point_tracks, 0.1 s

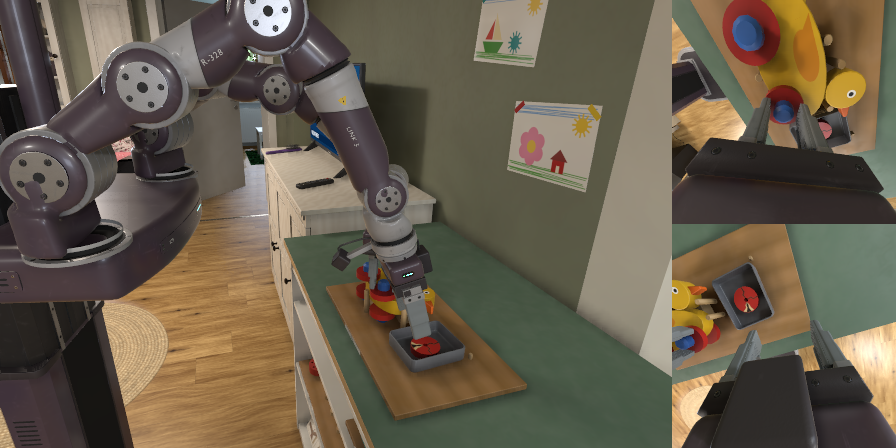R 127 151 678, 27 88 38, 14 36 -92, 72. L 104 127 882, -2 93 37, 97 11 -23, 38. Base. Camera 545, 0 -93 -36
0: (396.1, 252.3, 0.632)
1: (403.4, 299.4, 0.721)
2: (420.8, 330.7, 0.636)
10: (386.7, 230.7, 0.838)
11: (396.6, 283.9, 0.875)
12: (370.1, 280.1, 0.889)
base: (0.000, 0.000, 0.000)

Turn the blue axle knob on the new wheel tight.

0: (396.0, 252.4, 0.632)
1: (403.3, 299.4, 0.721)
2: (420.7, 330.7, 0.636)
10: (386.1, 230.5, 0.839)
11: (395.7, 280.6, 0.888)
12: (370.2, 283.1, 0.877)
